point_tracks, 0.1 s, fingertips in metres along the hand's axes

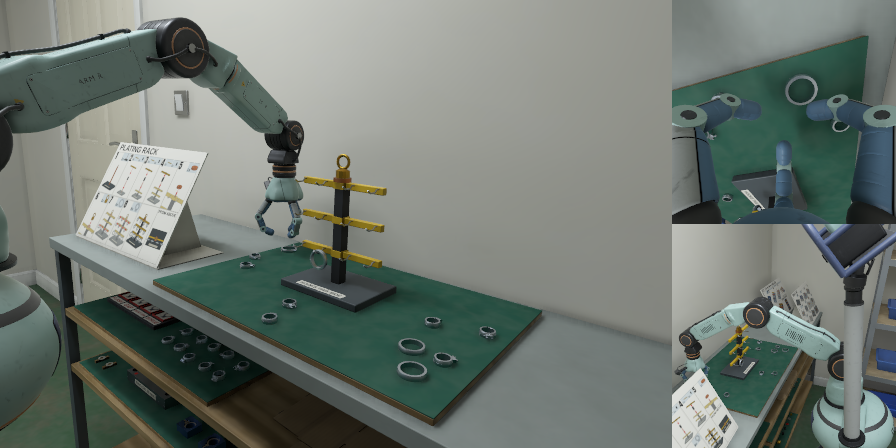R -133 27 1155, -3 98 21, 100 1 9, 51, tips 0 -33 135, 29 17 134, -29 17 135. Base. Camera 356, 4 -97 -23
0: (283.4, 187.1, 1.129)
1: (269.5, 233.3, 1.151)
2: (297.1, 233.4, 1.158)
3 thumb: (0.000, -0.033, 0.135)
4 index: (0.029, 0.017, 0.134)
5 middle: (-0.029, 0.017, 0.135)
base: (0.000, 0.000, 0.000)

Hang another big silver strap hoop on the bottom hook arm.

0: (287.8, 189.6, 1.151)
1: (273.6, 234.5, 1.175)
2: (300.6, 234.9, 1.182)
3 thumb: (0.000, -0.033, 0.134)
5 middle: (-0.029, 0.016, 0.134)
